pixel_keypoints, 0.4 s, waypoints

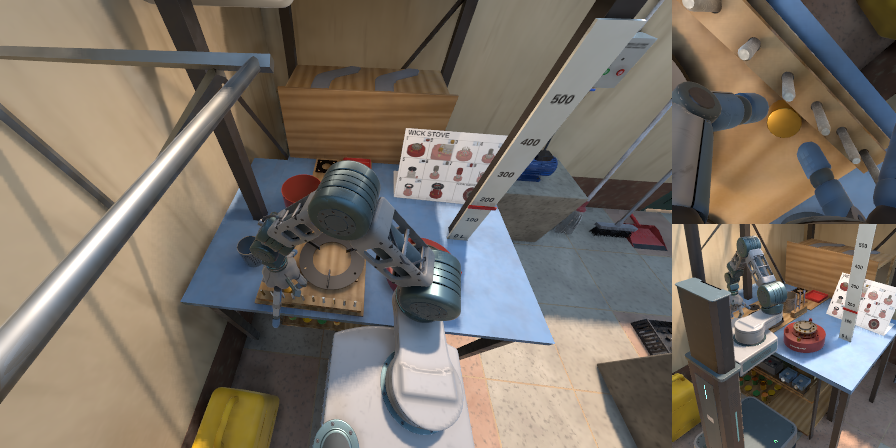R -165 209 779, 0 61 79, -99 -9 7, 40, tips 0 -30 158, 124 0 138, 0 29 158, -124 0 138. Base. Head 7 53. Camera 794, 0 -61 -79

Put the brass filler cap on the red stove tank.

R444569510461594509441590509t500500500i500500500m500500500r499500500
